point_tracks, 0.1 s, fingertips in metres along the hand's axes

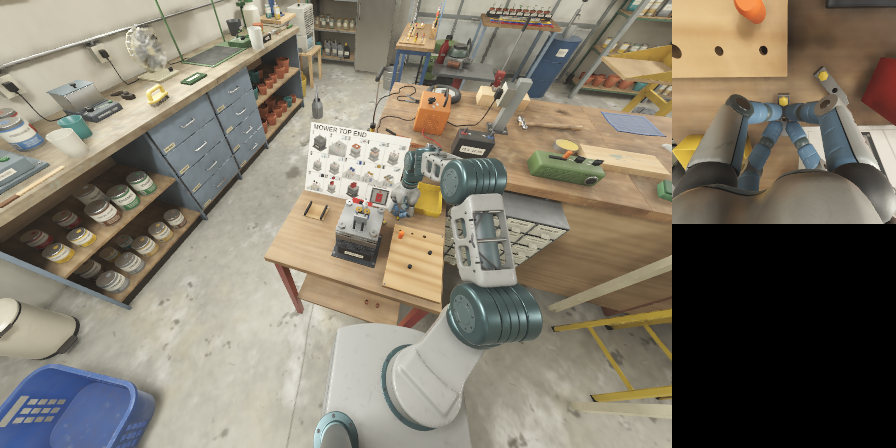R 268 -51 950, 0 60 80, -44 -72 54, 15, tips 0 -17 155, 16 0 155, 0 17 155, -16 0 155. Base. Camera 748, 0 -60 -80
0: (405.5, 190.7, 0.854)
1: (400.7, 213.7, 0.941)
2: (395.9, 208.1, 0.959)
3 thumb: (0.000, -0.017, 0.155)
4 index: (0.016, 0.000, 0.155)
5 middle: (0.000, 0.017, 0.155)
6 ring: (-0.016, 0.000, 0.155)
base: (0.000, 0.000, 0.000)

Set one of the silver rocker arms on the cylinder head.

0: (408.1, 181.3, 0.811)
1: (401.8, 205.2, 0.902)
2: (398.8, 201.9, 0.912)
3 thumb: (0.000, -0.012, 0.153)
4 index: (0.007, 0.000, 0.150)
5 middle: (0.000, 0.007, 0.150)
6 ring: (-0.006, 0.000, 0.150)
